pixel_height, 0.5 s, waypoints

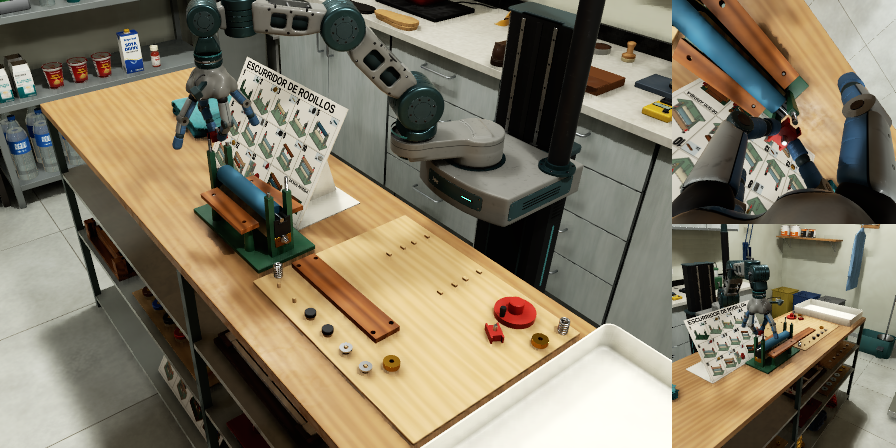R -273 669 1354, 0 100 0, -60 0 80, 19, tips 0 -19 156, 98 0 155, 0 19 156, -98 0 156. Base. Camera 875, 0 56 83, 100 0 0

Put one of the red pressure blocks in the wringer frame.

R217136192500500500485t500517491i501500500m500473484r500500500
